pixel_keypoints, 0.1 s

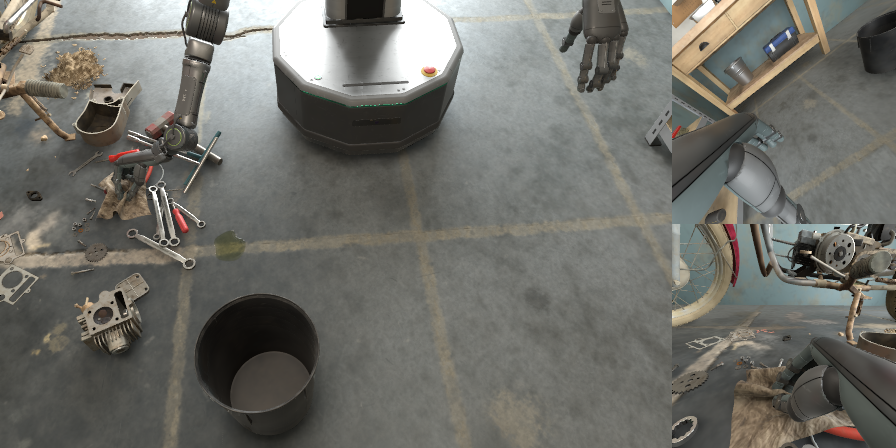R -622 -87 1504, -34 87 35, -94 -35 -4, 1, tips 18 46 149, 28 65 150, 8 64 150, -12 48 79, -25 47 71. L 536 -356 1142, 0 57 82, -8 -82 57, 114, tips 18 13 147, 25 -124 148, 5 -125 149, -15 -125 145, -33 -123 122. Camera 1208, 0 -57 -82

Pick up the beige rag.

R298400501293457501289454501t500506499i500493499m500494499r500500500l500500500 L758191500726235500747292500
